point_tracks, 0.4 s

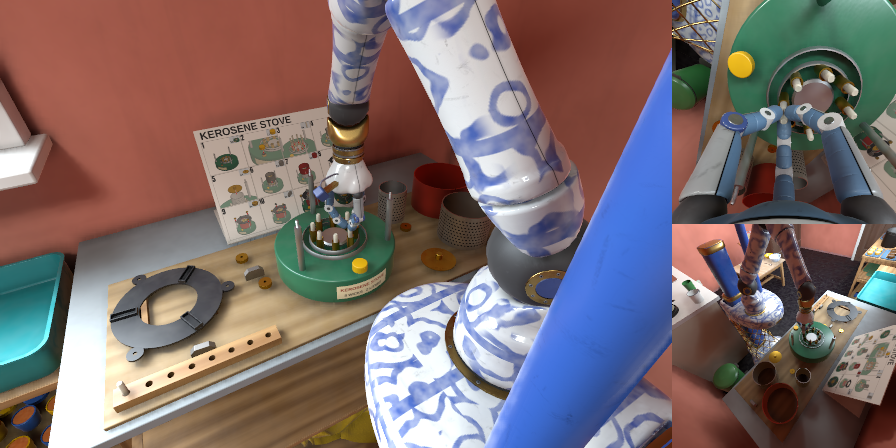R 29 -4 758, 3 81 58, -41 -52 75, 5, tips 0 -10 146, 9 5 146, -9 5 146. Base. Camera 1366, -3 -81 -58
0: (347.8, 170.7, 0.689)
1: (351.1, 224.3, 0.749)
2: (346.0, 218.3, 0.768)
3: (0.000, -0.010, 0.146)
4: (0.009, 0.005, 0.146)
5: (-0.009, 0.005, 0.146)
base: (0.000, 0.000, 0.000)

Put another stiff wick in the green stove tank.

0: (348.7, 178.8, 0.701)
1: (351.4, 230.2, 0.763)
2: (347.3, 225.3, 0.778)
3: (0.000, -0.001, 0.141)
4: (-0.004, -0.002, 0.138)
5: (0.003, -0.003, 0.138)
